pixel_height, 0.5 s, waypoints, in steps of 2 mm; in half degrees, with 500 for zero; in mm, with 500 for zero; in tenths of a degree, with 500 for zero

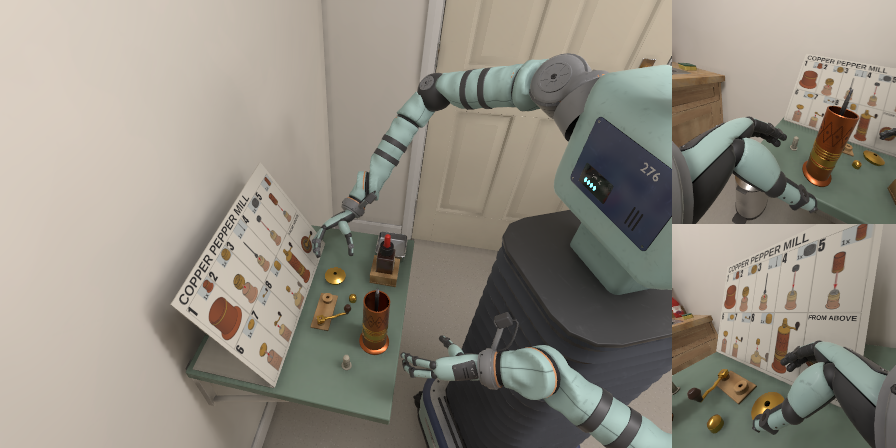R -30 769 674, 2 58 -82, -100 0 -2, 70, tips 12 -2 104, 20 81 105, 6 81 105. L 149 724 380, -38 57 72, 89 0 46, 76, tips 12 5 105, 20 -83 105, 5 -84 105. Base. Camera 1686, -2 70 71, 100 3 0

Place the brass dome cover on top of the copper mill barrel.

R334256452499501500501t500500500i500500500m500501500 L425348481500500500501t501500500i500500500m500499500 B500500500
